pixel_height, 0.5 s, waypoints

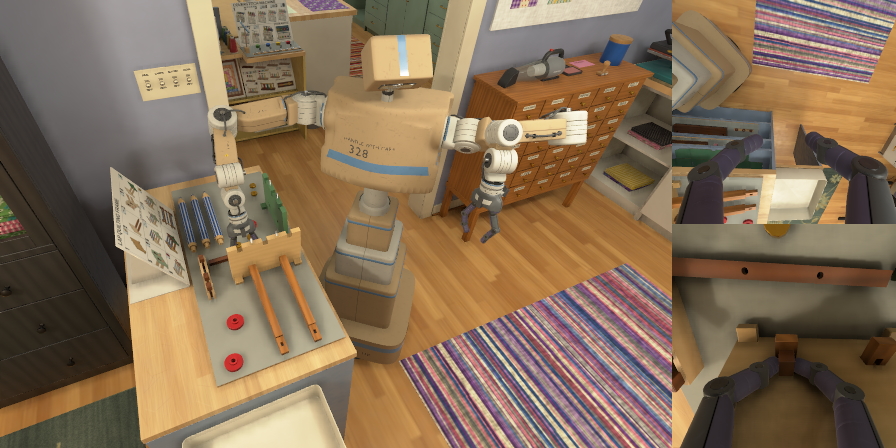R -272 1031 919, 11 98 -19, 91 -3 42, 10, tips 0 -11 145, 0 15 146. L 438 817 835, -5 99 -16, 58 -10 -81, 44, tips 0 30 146, 0 -30 146. Base. Camera 1116, 2 69 73, 100 -3 0

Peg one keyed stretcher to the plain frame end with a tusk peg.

R247255084500500500527t500485501i500511501 L475232299500500500501t500500500i500500500 B500500500
